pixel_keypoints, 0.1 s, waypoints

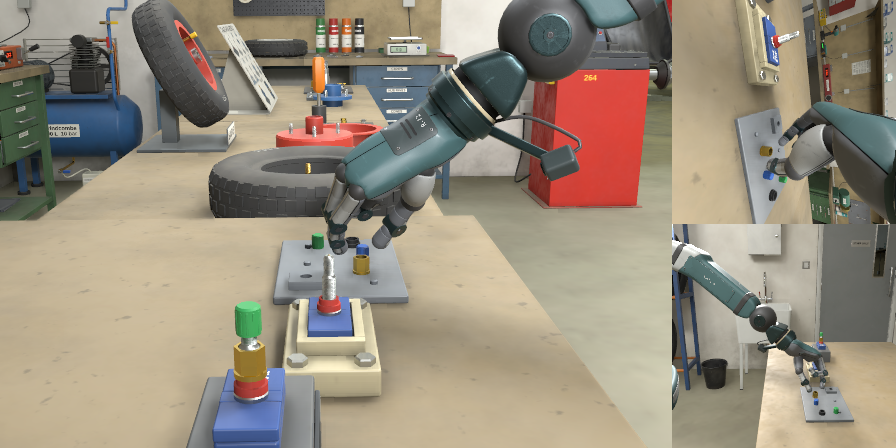R 24 14 702, -23 69 69, -91 11 -41, 14, tips 15 26 125, 15 67 125, 6 43 74. Camera 240, -1 -96 -26

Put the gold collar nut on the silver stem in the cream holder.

R562403507539544505510551508t500500500i500500500m500500500
